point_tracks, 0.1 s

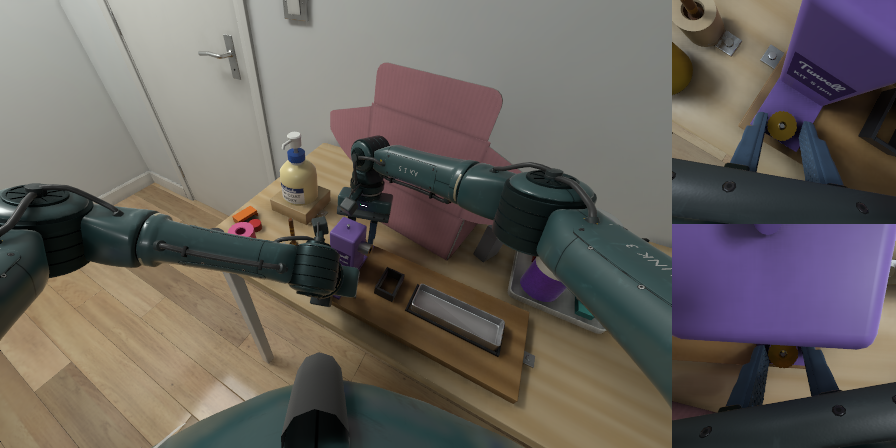R 58 38 667, -4 83 55, -96 -18 20, 34. L -9 121 580, 10 29 95, 98 13 -14, 34. Base. Head -3 44. Camera 535, 0 -72 -70
0: (365.1, 193.5, 0.601)
1: (371.2, 241.8, 0.662)
2: (348.6, 237.4, 0.673)
10: (322.3, 276.0, 0.466)
11: (343.6, 285.3, 0.576)
12: (317.6, 280.9, 0.584)
base: (0.000, 0.000, 0.000)
head: (-0.049, 0.774)

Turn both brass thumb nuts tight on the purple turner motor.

0: (361.2, 193.2, 0.602)
1: (368.4, 239.0, 0.668)
2: (350.6, 239.8, 0.667)
10: (334.2, 276.5, 0.466)
11: (341.1, 282.0, 0.582)
12: (320.6, 284.2, 0.578)
